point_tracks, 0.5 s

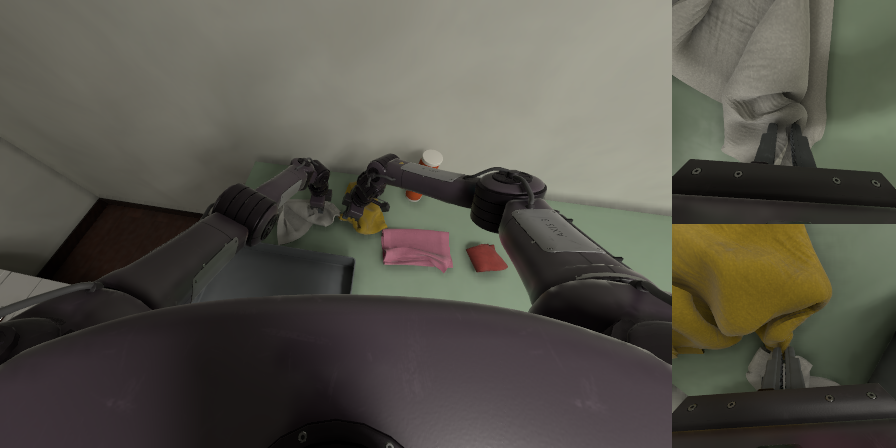R 37 -34 842, -33 39 86, -21 86 -47, 3. L -59 -63 895, 1 47 88, 15 -88 46, 16. Base. Head 0 62. Camera 782, 0 -47 -88
0: (358.3, 198.4, 0.739)
1: (345.5, 211.4, 0.847)
2: (344.3, 216.5, 0.836)
10: (318.0, 189.1, 0.789)
11: (321.0, 203.4, 0.903)
12: (319.4, 211.0, 0.886)
base: (0.000, 0.000, 0.000)
head: (0.001, 1.082)

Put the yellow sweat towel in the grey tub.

0: (366.2, 201.5, 0.720)
1: (350.3, 214.1, 0.826)
2: (348.7, 218.5, 0.816)
10: (316.4, 192.3, 0.798)
11: (319.3, 206.1, 0.912)
12: (317.8, 213.6, 0.895)
